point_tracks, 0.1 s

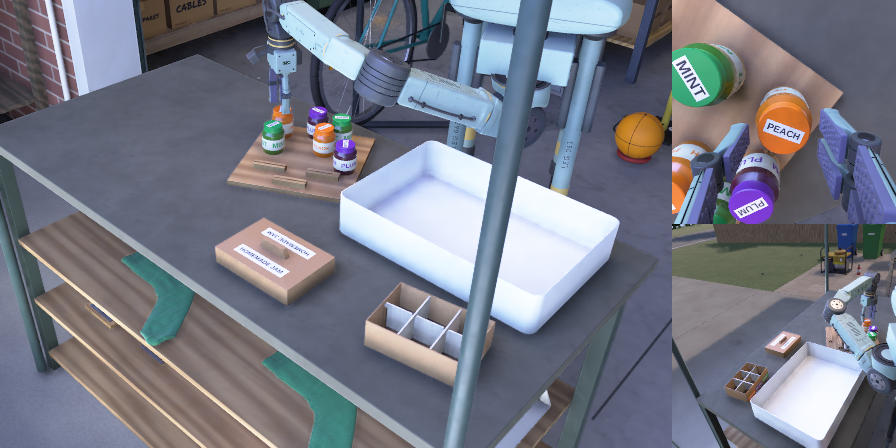R -135 -308 1890, -3 81 58, -33 -56 76, 57. Base. Camera 957, 3 -81 -58
0: (280.7, 55.2, 1.820)
1: (285.5, 107.1, 1.860)
2: (277.1, 93.8, 1.919)
base: (0.000, 0.000, 0.000)

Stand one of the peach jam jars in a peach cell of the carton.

0: (280.8, 60.1, 1.827)
1: (285.5, 111.7, 1.867)
2: (277.1, 98.3, 1.926)
